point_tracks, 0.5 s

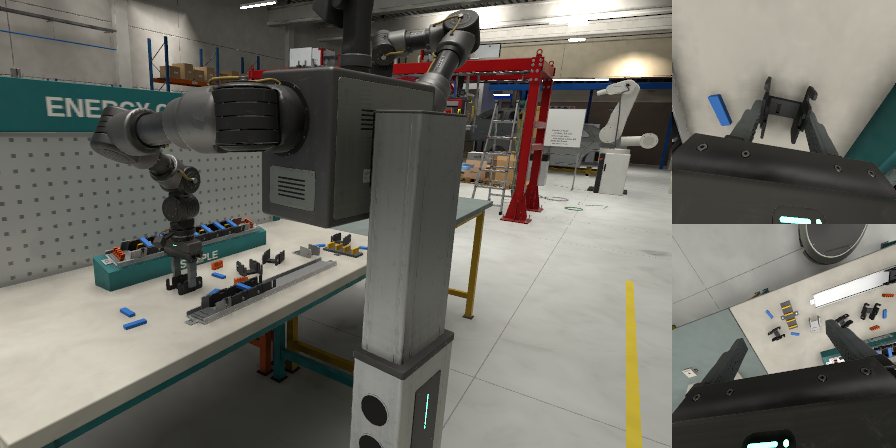R 138 -301 1424, -4 97 23, -64 15 -75, 110. L -428 158 1195, -4 97 23, -82 -16 55, 57. Base. Camera 476, 4 -97 -23
0: (378.2, 96.6, 1.396)
1: (386.6, 133.8, 1.473)
2: (364.6, 133.6, 1.375)
10: (181.6, 238.0, 1.167)
11: (175.2, 275.8, 1.216)
12: (192.1, 282.2, 1.173)
base: (0.000, 0.000, 0.000)

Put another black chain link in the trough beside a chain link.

0: (378.3, 96.6, 1.396)
1: (386.7, 133.8, 1.473)
2: (364.6, 133.6, 1.375)
10: (188.7, 220.0, 1.158)
11: (187.5, 258.2, 1.214)
12: (193.8, 265.2, 1.158)
